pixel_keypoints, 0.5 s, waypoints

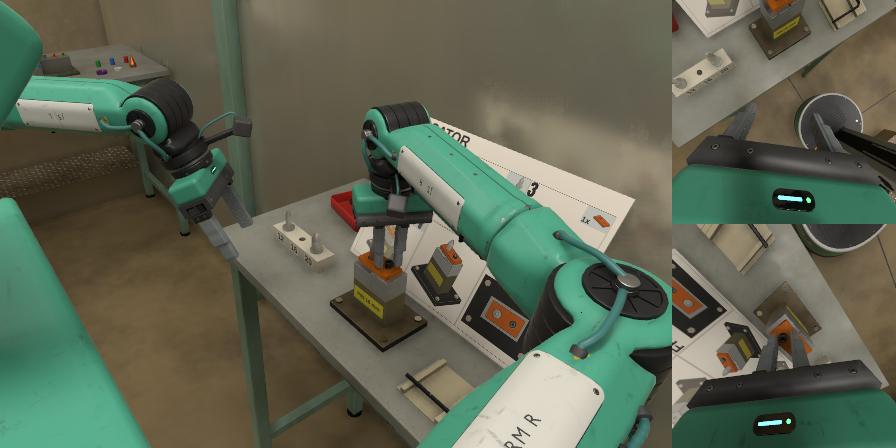R 81 53 783, 0 85 52, -99 6 -10, 19. L -150 16 763, 41 79 44, -9 52 -85, 80. Base. Camera 1442, 0 -85 -53

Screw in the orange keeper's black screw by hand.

R556447499558550497545549502 L358415500392543500409489500 B500500500
